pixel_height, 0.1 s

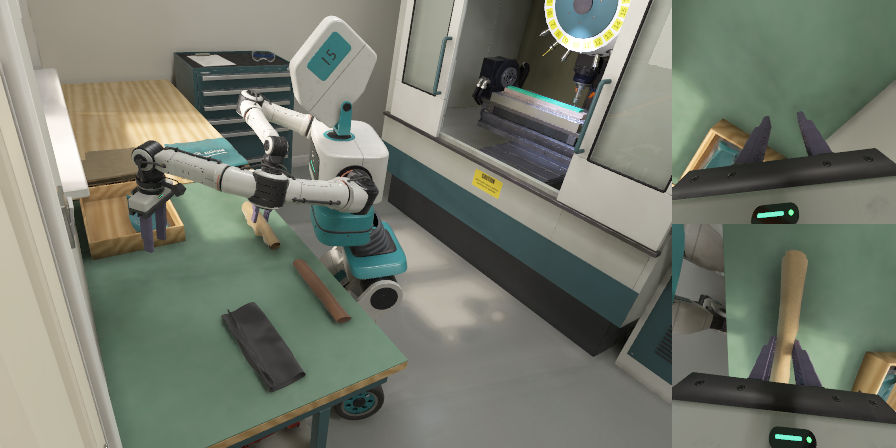R -190 791 1327, -18 98 -10, -86 -21 -47, 29. L -432 715 1038, -8 100 6, -23 4 -97, 50. Base. Camera 837, 4 51 86, 100 -8 0

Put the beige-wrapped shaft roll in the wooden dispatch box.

R258214061499500501491 L154240122 B500500500
